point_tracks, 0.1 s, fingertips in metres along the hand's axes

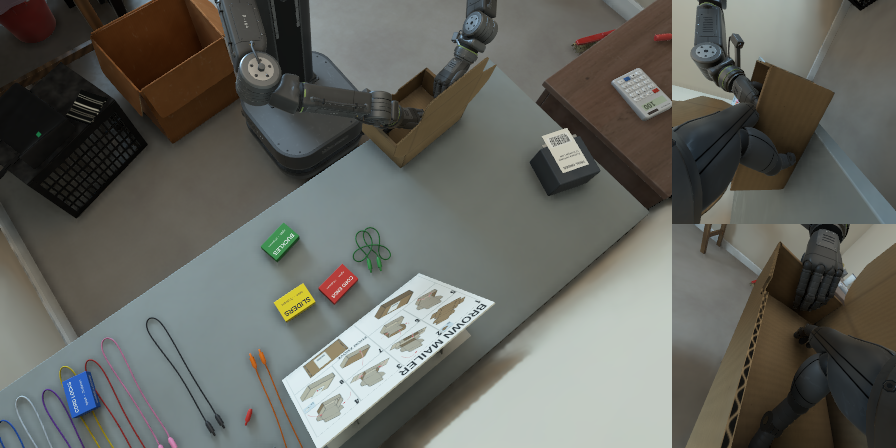R 189 -268 1329, 1 34 94, 93 -35 12, 81, tips 13 -31 90, 17 110 89, 3 110 91, -11 111 88, -26 105 70. L 305 -353 1336, 9 71 70, 84 -43 32, 6, tips 10 -30 104, 18 -48 104, 4 -49 104, -11 -48 102, -23 -48 91. Base. Camera 1939, 1 -33 -94
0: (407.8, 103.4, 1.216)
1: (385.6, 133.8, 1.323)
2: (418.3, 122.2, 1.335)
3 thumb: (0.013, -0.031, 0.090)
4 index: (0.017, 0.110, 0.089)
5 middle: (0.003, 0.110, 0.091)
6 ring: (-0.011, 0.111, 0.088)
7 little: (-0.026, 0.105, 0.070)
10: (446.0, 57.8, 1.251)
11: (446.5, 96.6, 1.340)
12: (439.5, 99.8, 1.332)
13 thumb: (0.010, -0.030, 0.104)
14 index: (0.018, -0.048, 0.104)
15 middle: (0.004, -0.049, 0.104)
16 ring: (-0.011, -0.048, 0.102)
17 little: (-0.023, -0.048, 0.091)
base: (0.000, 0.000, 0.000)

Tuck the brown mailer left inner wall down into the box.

0: (408.4, 105.0, 1.223)
1: (385.3, 134.9, 1.329)
2: (417.7, 123.7, 1.343)
3 thumb: (0.015, -0.031, 0.090)
5 middle: (0.003, 0.107, 0.094)
7 little: (-0.025, 0.105, 0.070)
10: (444.8, 61.4, 1.263)
11: (444.6, 100.0, 1.351)
12: (439.2, 102.4, 1.344)
13 thumb: (0.013, -0.041, 0.100)
14 index: (0.017, -0.043, 0.103)
17 little: (-0.023, -0.047, 0.092)
